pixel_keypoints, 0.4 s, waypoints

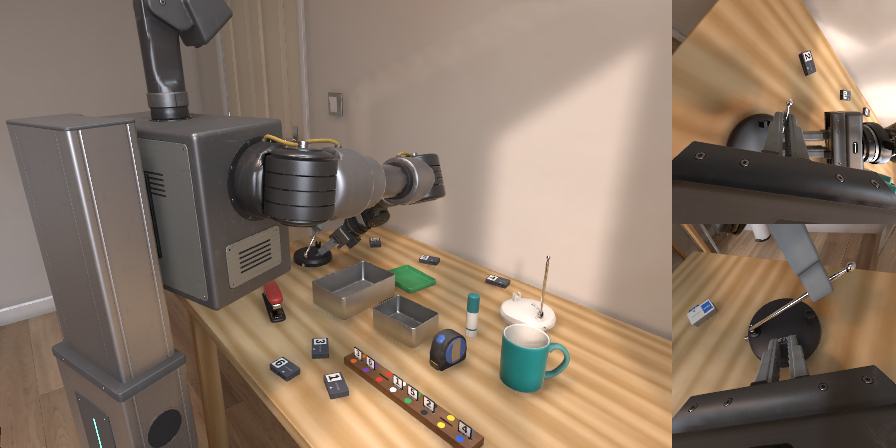R -35 76 1356, -67 54 50, 39 -32 87, 13. L -57 9 1397, 69 63 37, 65 -29 -70, 6. Base. Camera 566, -3 -94 -34

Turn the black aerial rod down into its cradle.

R515505501485540500490535500 L463464515487509511478514512 B500500500
